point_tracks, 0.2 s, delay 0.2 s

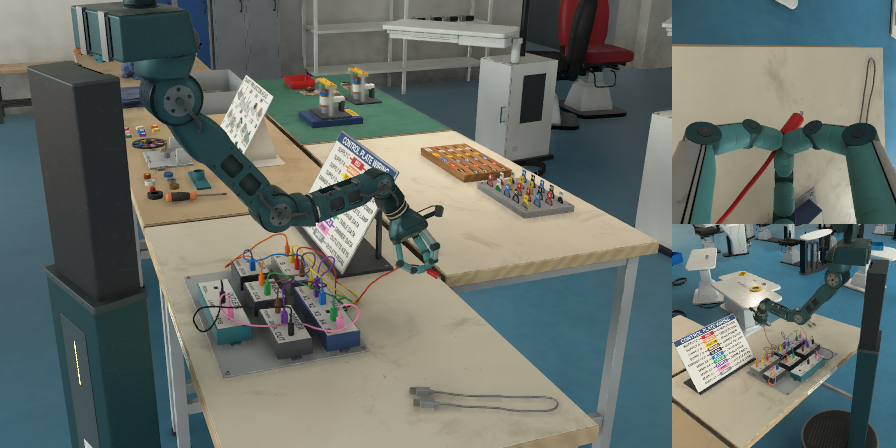R 220 111 1895, 43 89 -14, -35 2 -94, 2, tips 0 -10 136, 6 4 134, -9 5 136. Base. Camera 1744, 0 -93 -37
0: (405.2, 224.6, 1.912)
1: (428.5, 269.4, 1.906)
2: (426.3, 270.1, 1.885)
3: (0.000, -0.010, 0.136)
4: (0.006, 0.004, 0.134)
5: (-0.009, 0.005, 0.136)
base: (0.000, 0.000, 0.000)

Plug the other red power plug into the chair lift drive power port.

0: (373.9, 223.0, 1.933)
1: (412.0, 255.4, 1.922)
2: (412.8, 253.5, 1.903)
3: (0.000, -0.007, 0.134)
4: (0.005, 0.003, 0.133)
5: (-0.005, 0.003, 0.132)
